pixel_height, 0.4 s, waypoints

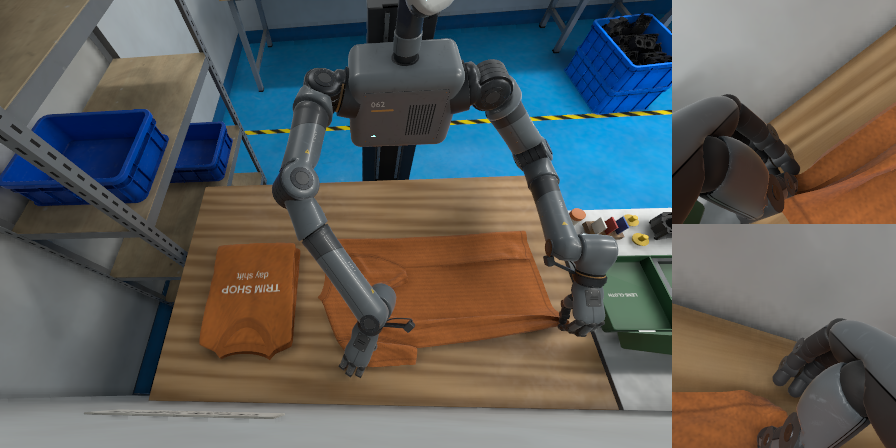R -1 930 75, -5 99 -9, -51 -10 -85, 39, tips 17 19 124, 26 74 125, 6 75 125, -15 75 121. L 544 890 161, -1 99 -16, 2 16 99, 0, tips 18 -45 120, 24 -58 125, 6 -57 124, -13 -51 121. Base. Camera 957, -7 87 48, 100 8 0

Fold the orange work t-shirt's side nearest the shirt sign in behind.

R362361026500499500501t500500500i500500500m500499500r500500500 L563321067t505471483i498525488m500512494r500500500 B500500500
